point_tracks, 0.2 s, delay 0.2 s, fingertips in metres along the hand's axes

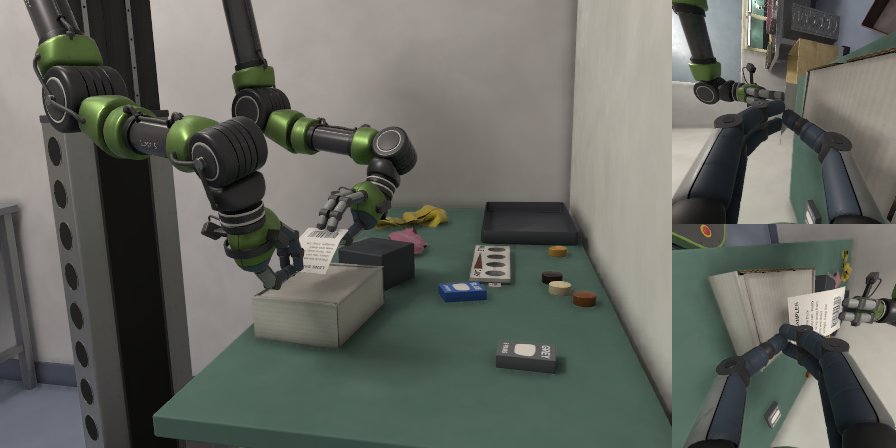R -71 64 912, 35 40 85, 20 -92 35, 0, tips 0 -5 145, 12 4 146, -12 4 146. L -11 8 1041, -60 38 -71, 12 91 39, 0, tips 0 5 145, 12 -7 146, -12 -7 147. Base. Camera 374, -4 -98 -20
0: (251.7, 235.2, 0.810)
1: (286.9, 271.8, 0.909)
2: (289.9, 259.4, 0.916)
3 thumb: (0.000, -0.005, 0.145)
4 index: (0.012, 0.004, 0.146)
5 middle: (-0.012, 0.004, 0.146)
10: (367.7, 203.0, 1.125)
11: (329.6, 233.1, 1.045)
12: (328.1, 222.5, 1.037)
13 thumb: (0.000, 0.005, 0.145)
14 index: (0.012, -0.007, 0.146)
15 middle: (-0.012, -0.007, 0.147)
base: (0.000, 0.000, 0.000)

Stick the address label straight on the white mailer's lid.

0: (275.2, 222.2, 0.863)
1: (303.0, 266.6, 0.954)
2: (306.3, 255.5, 0.964)
3 thumb: (0.000, -0.004, 0.144)
4 index: (0.012, 0.003, 0.146)
5 middle: (-0.012, 0.002, 0.145)
10: (368.4, 213.3, 1.128)
11: (331.4, 248.7, 1.052)
12: (329.6, 238.9, 1.043)
13 thumb: (0.000, -0.009, 0.138)
14 index: (0.012, 0.005, 0.141)
15 middle: (-0.012, 0.005, 0.141)
base: (0.000, 0.000, -0.001)
